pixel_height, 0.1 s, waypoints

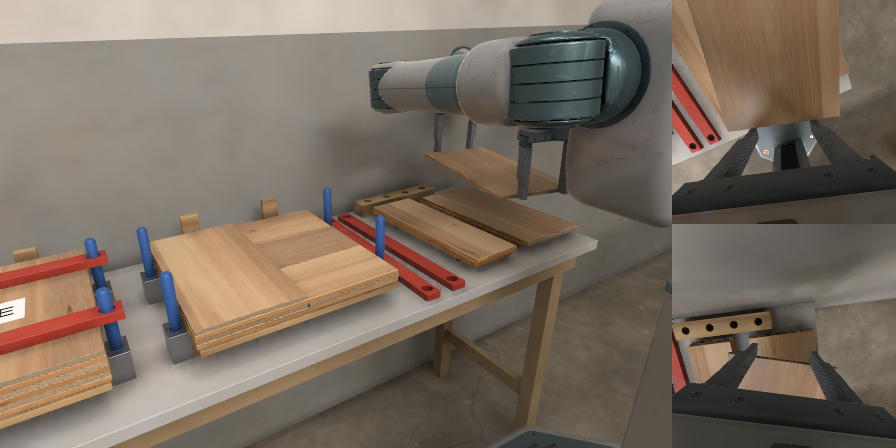R 352 350 1399, -1 100 5, 96 0 26, 96. L 462 354 998, 2 100 -4, 96 -1 26, 96. Base. Camera 524, -1 39 92, 100 2 0

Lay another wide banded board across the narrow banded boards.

R456146183495514498499 L520185186505514502500 B500500500
